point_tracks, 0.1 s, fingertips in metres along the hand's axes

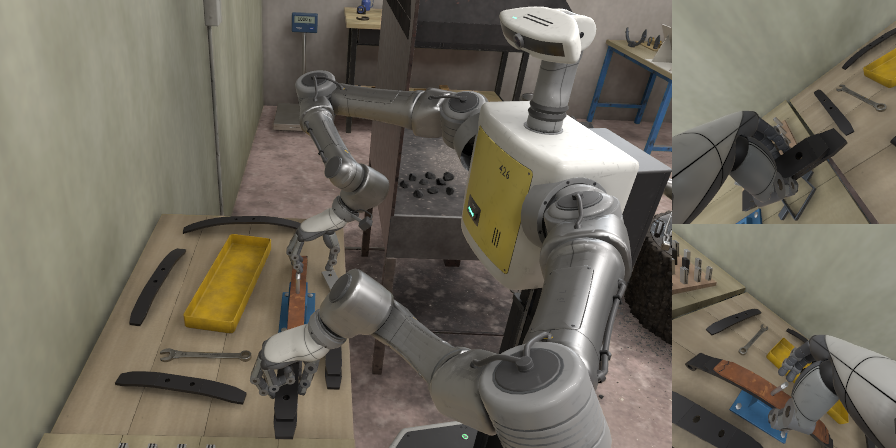R -50 98 1278, -5 85 52, -100 -3 -4, 50, tips 13 18 134, 25 84 136, 7 84 136, -11 84 132. L -85 277 938, -5 85 52, 100 3 4, 31, tips 14 -25 134, 26 -72 135, 6 -72 135, -11 -46 60. Base. Camera 939, 5 -85 -52
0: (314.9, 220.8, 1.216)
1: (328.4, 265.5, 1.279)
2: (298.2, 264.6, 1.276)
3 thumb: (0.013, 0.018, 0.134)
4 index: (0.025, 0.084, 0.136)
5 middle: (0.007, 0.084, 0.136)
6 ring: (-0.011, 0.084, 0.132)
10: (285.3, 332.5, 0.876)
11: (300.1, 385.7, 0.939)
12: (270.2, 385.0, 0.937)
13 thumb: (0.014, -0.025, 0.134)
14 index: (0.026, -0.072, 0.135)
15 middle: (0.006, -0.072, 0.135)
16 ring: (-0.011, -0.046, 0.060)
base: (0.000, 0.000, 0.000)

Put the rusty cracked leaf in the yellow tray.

0: (305.1, 217.5, 1.243)
1: (318.9, 261.4, 1.306)
2: (289.3, 260.5, 1.304)
3 thumb: (0.013, 0.017, 0.134)
5 middle: (0.007, 0.085, 0.136)
10: (285.4, 331.2, 0.875)
11: (295.8, 384.6, 0.938)
12: (274.6, 384.1, 0.936)
13 thumb: (0.018, -0.068, 0.116)
14 index: (0.023, -0.050, 0.127)
15 middle: (0.006, -0.051, 0.126)
16 ring: (-0.011, -0.047, 0.061)
